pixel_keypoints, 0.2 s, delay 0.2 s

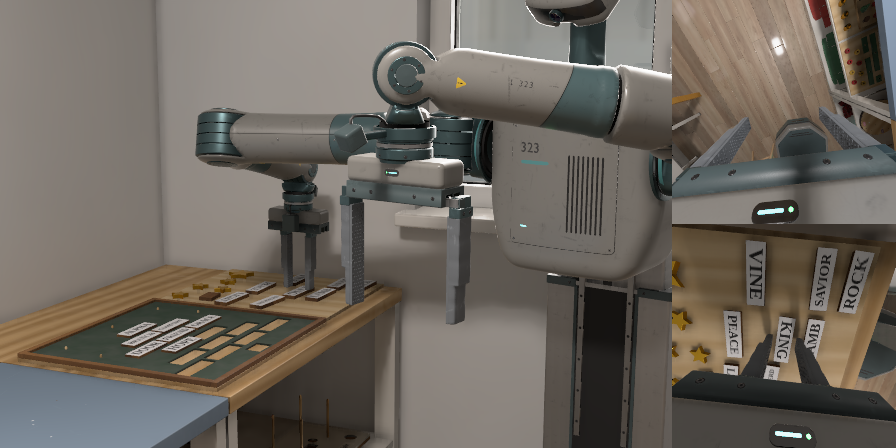R -82 130 2302, 0 98 18, 89 8 -46, 42. L 77 89 1189, 0 98 18, -78 -11 61, 128. Camera 572, 0 -98 -18

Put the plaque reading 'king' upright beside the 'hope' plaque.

R462512501450589501474594501 L567460500515601500621630500
